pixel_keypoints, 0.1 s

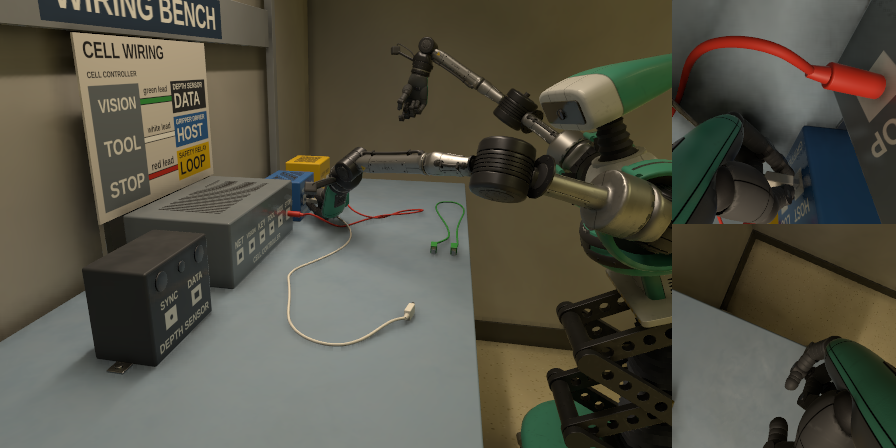R 198 -340 1574, -46 82 -35, 17 47 87, 16, tips 17 25 107, 17 69 108, 7 44 74, -10 40 66, -21 39 59. L -66 -61 1248, -59 -18 79, -22 -90 -37, 0, tips 10 -41 123, 16 -58 126, 6 -45 63, -11 -43 56, -22 -42 51. Base. Camera 370, 0 -95 -30

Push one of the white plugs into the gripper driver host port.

R578295500562330498562344503t500500500i500499500m500500499r500499499l500500500 L506475500475456499477467499t510479491i505526488m500500500r500500500l500500500 B500500500
